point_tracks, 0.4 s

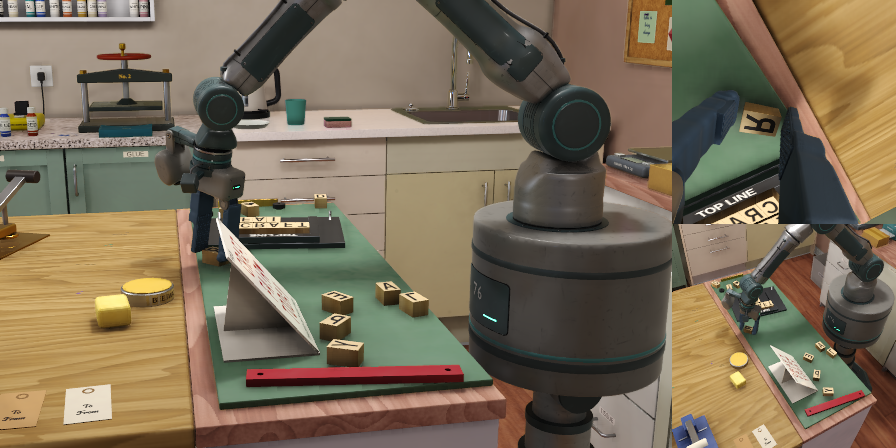R -228 36 1453, -16 93 35, -79 -33 51, 48. Base. Camera 429, 0 -97 -24
0: (208.8, 177.8, 1.411)
1: (215.7, 251.0, 1.435)
2: (187.2, 237.4, 1.470)
base: (0.000, 0.000, 0.000)

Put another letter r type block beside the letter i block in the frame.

0: (208.7, 177.6, 1.411)
1: (212.6, 249.4, 1.438)
2: (189.9, 238.6, 1.466)
